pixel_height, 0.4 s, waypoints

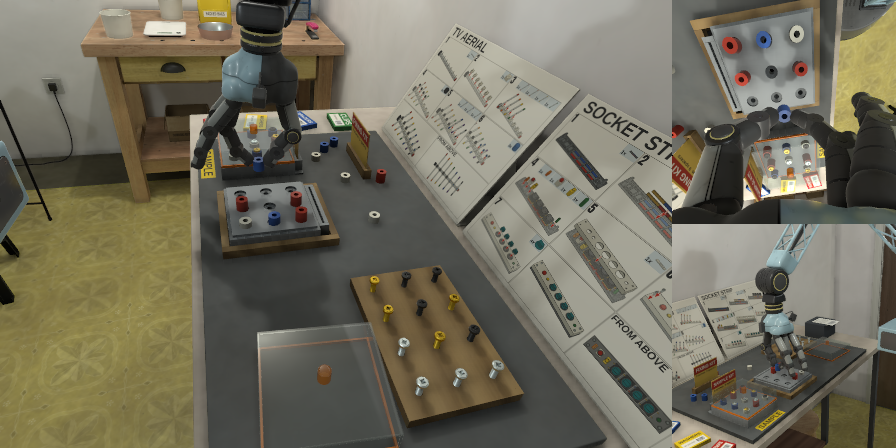R -106 361 644, -6 100 0, -100 -6 -7, 14, tips 0 -19 176, 30 96 176, 0 18 178, -30 100 174. Camera 483, 5 61 79, 100 -7 0

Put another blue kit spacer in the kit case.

R263169093500507500486t500506498i500499500m500491497r500497501
